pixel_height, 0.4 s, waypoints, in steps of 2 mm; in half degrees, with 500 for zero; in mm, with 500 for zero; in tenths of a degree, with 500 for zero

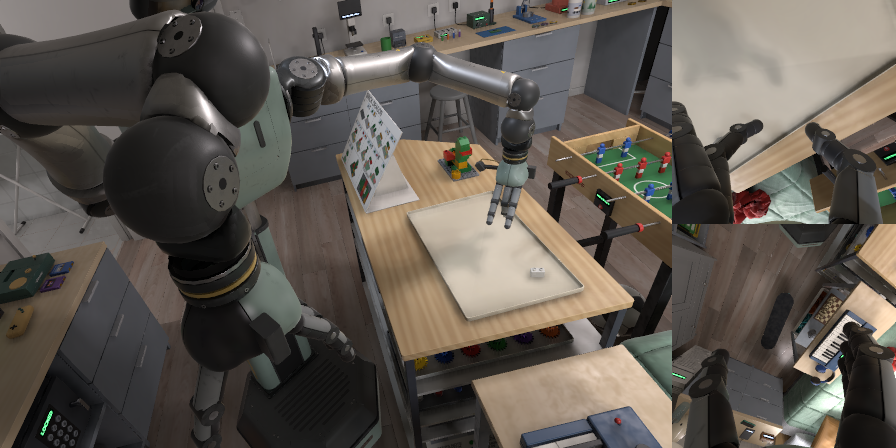R -120 346 215, 0 100 0, 72 0 69, 126, tips 0 -75 145, 23 74 147, 0 74 147, -23 74 147. L 362 726 931, -1 100 -2, 56 2 83, 49, tips 0 34 145, 23 -103 129, 0 -32 146, -23 -103 129. Base. Camera 1631, -11 60 79, 99 17 0

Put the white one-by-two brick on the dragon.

R274386642500500500500 L520225444500554499500t500500500i500500500m500500500r500501500 B500500500
